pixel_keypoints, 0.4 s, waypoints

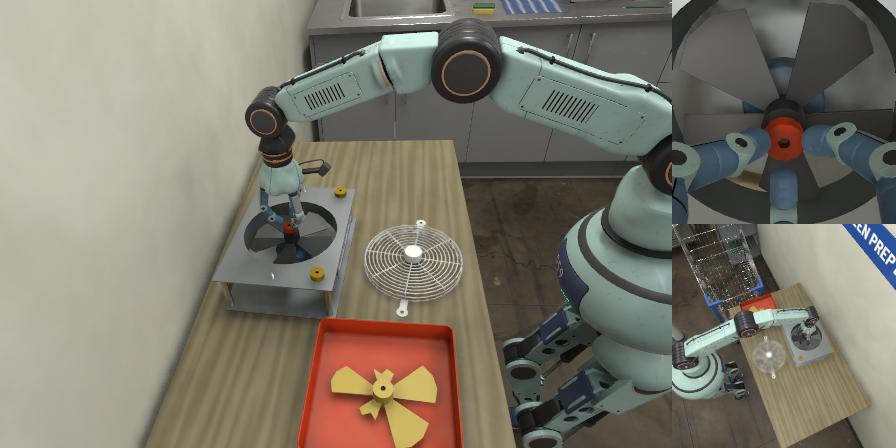R -104 -14 979, 7 76 65, -40 62 -68, 23, tips 0 -18 147, 18 11 147, -17 9 147. Base. Camera 1563, -7 -75 -65

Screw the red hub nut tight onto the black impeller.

R444422501452485496453495507t500506498i492495498m507496497 B500500500
